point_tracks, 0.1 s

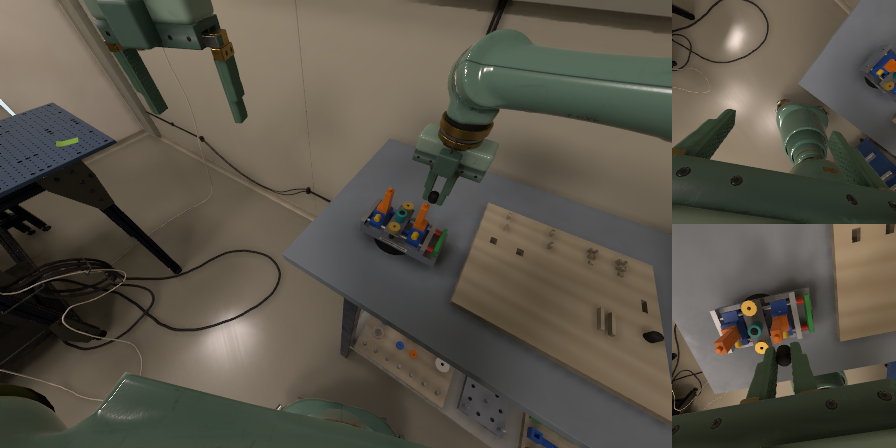R 189 -55 464, 1 63 78, 84 42 -34, 17. L -186 -156 324, 0 62 79, 98 15 -12, 110. Base. Camera 514, 0 -62 -78
0: (458.2, 137.6, 0.370)
1: (424.4, 190.5, 0.470)
2: (443.2, 197.8, 0.457)
10: (138.7, -20.8, 0.230)
11: (241.4, 110.5, 0.316)
12: (152.3, 101.4, 0.331)
base: (0.000, 0.000, 0.000)

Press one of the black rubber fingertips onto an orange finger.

0: (430.0, 120.4, 0.381)
1: (406.4, 176.8, 0.479)
2: (416.3, 180.6, 0.472)
10: (138.7, -20.7, 0.230)
11: (241.4, 110.5, 0.316)
12: (152.4, 101.5, 0.331)
